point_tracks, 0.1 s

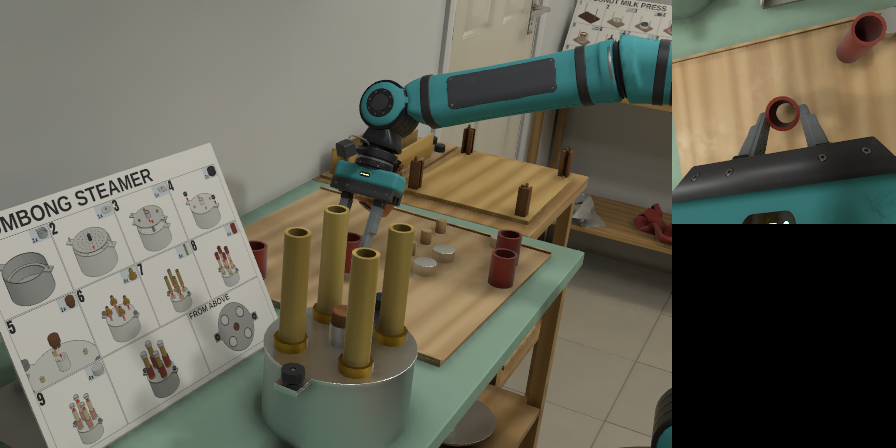R 26 25 1533, -29 96 -4, -87 -24 42, 42. Camera 1514, 7 -92 -39
0: (371.5, 168.5, 1.538)
1: (367.4, 242.9, 1.520)
2: (334.2, 233.5, 1.545)

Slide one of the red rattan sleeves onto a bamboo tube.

0: (378.3, 140.8, 1.483)
1: (371.3, 216.9, 1.466)
2: (342.3, 209.1, 1.488)
